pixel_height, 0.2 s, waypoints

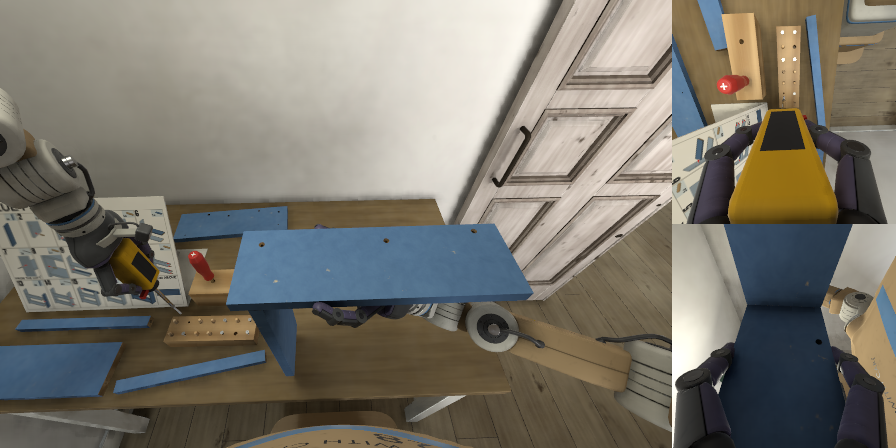R -16 309 196, -84 -54 -3, 4 0 -100, 103, tips 0 -62 146, 0 58 147. L -360 441 262, 3 100 0, 4 0 -100, 35, tips 0 26 145, 0 -25 146. Base. Camera 698, 0 75 66, 100 0 0

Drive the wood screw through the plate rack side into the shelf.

R322257413500500500485t500546496i500434483 L133268280500500501486t500463482i500551467 B500500500
